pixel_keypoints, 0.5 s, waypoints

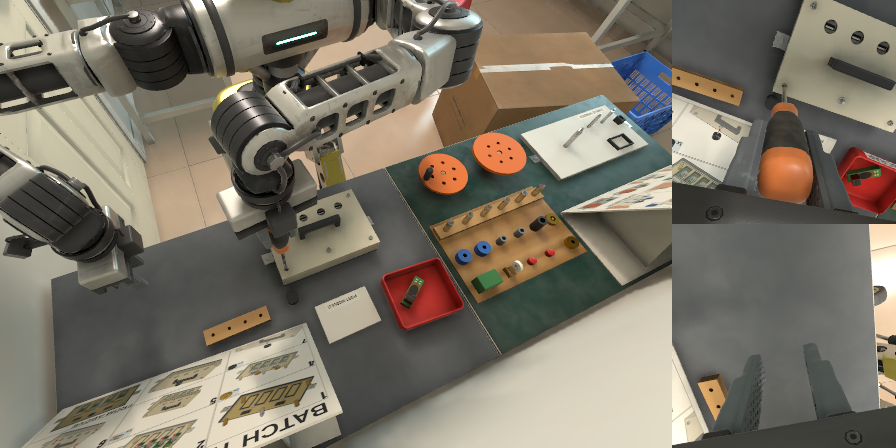R -333 81 551, -5 48 88, -40 -81 42, 32. L -87 15 496, -4 48 88, 86 -43 27, 29. Base. Camera 1451, 5 -48 -88

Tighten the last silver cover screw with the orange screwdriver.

R259525501 L430449505447519488435512520 B500500500
